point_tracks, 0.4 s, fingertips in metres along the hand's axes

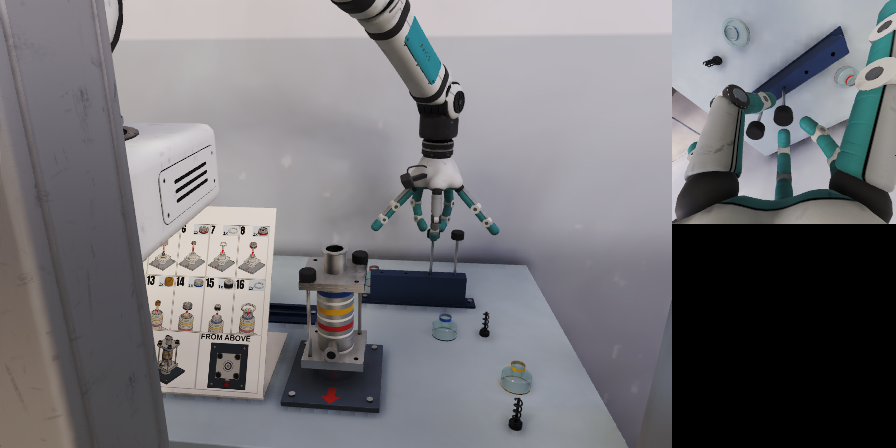R 195 9 1020, 1 94 33, 12 -33 94, 43, tips 0 -29 147, 113 -37 129, 17 23 147, -17 24 147, -113 -37 129. Base. Camera 520, -1 -94 -34
0: (435.3, 169.3, 0.981)
1: (432.9, 233.0, 0.991)
2: (431.0, 222.5, 1.049)
3 thumb: (0.000, -0.029, 0.147)
4 index: (0.113, -0.037, 0.129)
5 middle: (0.017, 0.023, 0.147)
6 ring: (-0.017, 0.024, 0.147)
7 little: (-0.113, -0.037, 0.129)
base: (0.000, 0.000, 0.000)

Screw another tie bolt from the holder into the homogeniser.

0: (435.0, 172.1, 0.982)
1: (432.7, 235.5, 0.994)
2: (430.9, 225.1, 1.050)
3 thumb: (0.000, -0.028, 0.147)
4 index: (0.114, -0.037, 0.128)
5 middle: (0.016, 0.022, 0.147)
6 ring: (-0.016, 0.022, 0.147)
7 little: (-0.113, -0.036, 0.129)
